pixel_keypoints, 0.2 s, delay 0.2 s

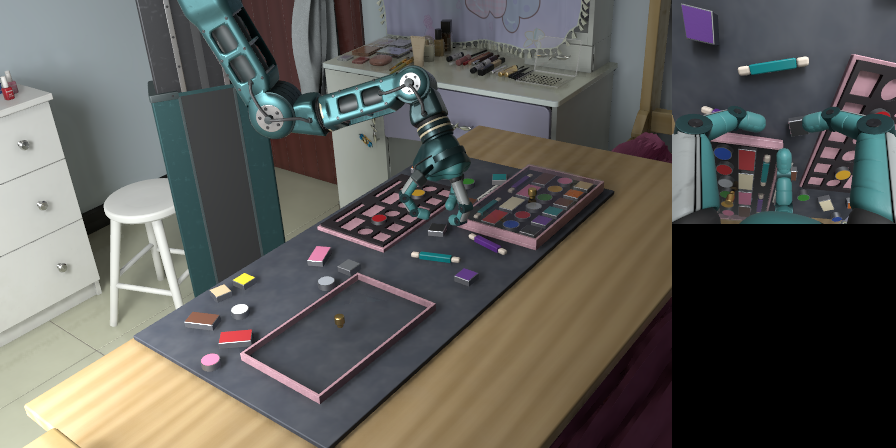R 195 -12 1397, 9 88 47, -48 -38 79, 46, tips 0 -31 136, 27 16 137, -27 16 136. Base. Camera 730, -10 -88 -47

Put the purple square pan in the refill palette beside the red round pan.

R622441431638543437610528430t500501500i500500500m500500500 B500500500
